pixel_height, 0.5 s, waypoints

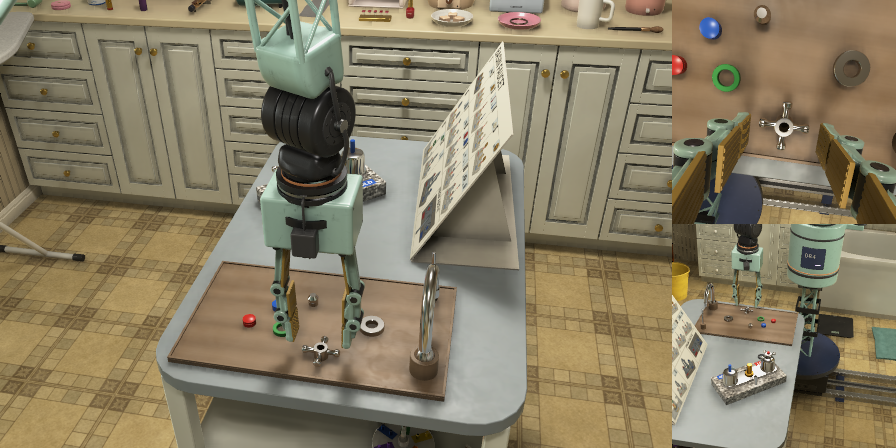R -43 695 757, 0 100 0, 98 0 -20, 70. Base. Camera 765, -1 56 83, 100 3 0

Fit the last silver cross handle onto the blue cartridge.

R319342036500503499500 B500500500
